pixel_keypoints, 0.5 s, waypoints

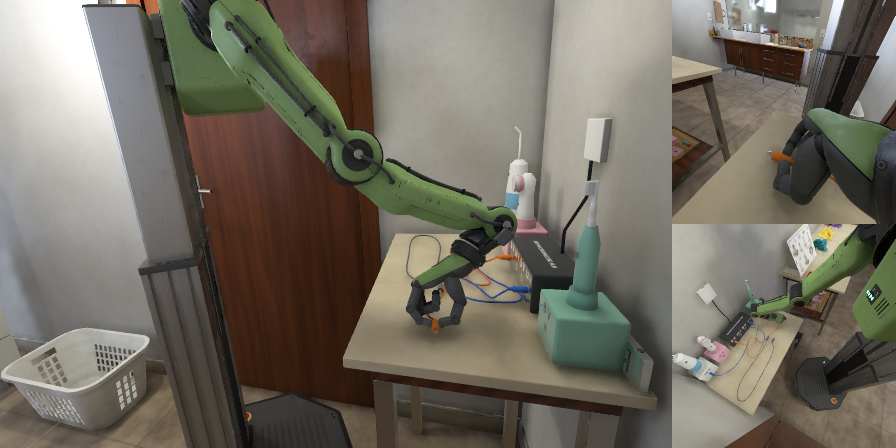R 174 187 591, -5 98 -18, -99 -2 17, 1, tips 18 35 106, 18 57 108, 7 44 64, -10 42 56. Base. Camera 373, -9 -96 -27

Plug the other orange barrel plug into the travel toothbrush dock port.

R604544539610637470602638481t500504498i501495497m500501500r500501499
